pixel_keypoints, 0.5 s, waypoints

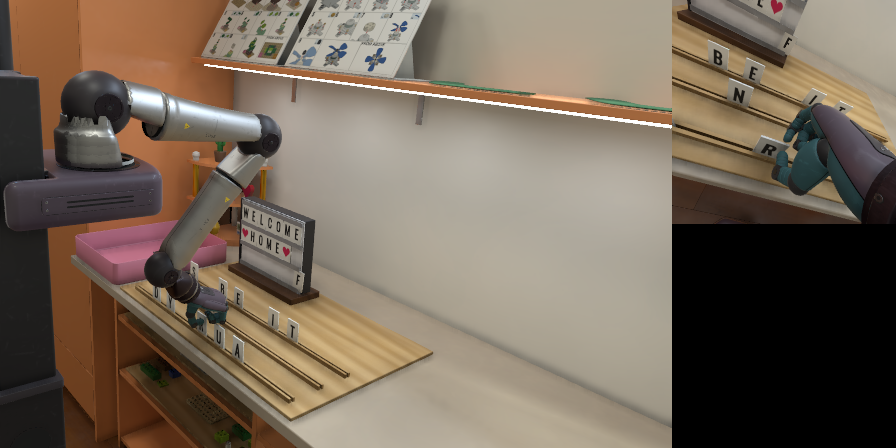R -313 244 1396, -14 85 50, 81 -19 55, 6, tips 17 32 106, 18 62 107, 7 44 74, -10 40 66, -21 39 60. Base. Camera 696, 8 -96 -28

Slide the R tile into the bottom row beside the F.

R373589500367650501375647499t500505500i500492500m500500499r500500500l500500500 B500500500
